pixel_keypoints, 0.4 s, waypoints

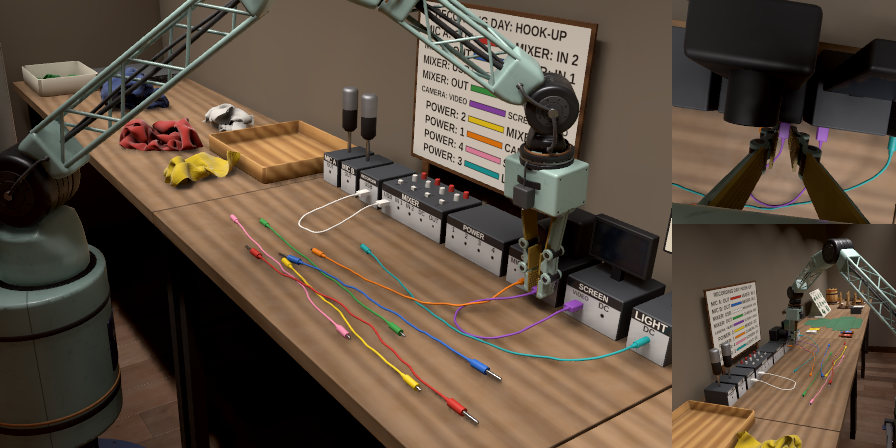R 373 105 1354, 7 89 44, 55 34 -77, 19. Base. Camera 686, 1 -92 -40

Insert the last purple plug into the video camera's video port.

R707495503700576502711585507 B500500500
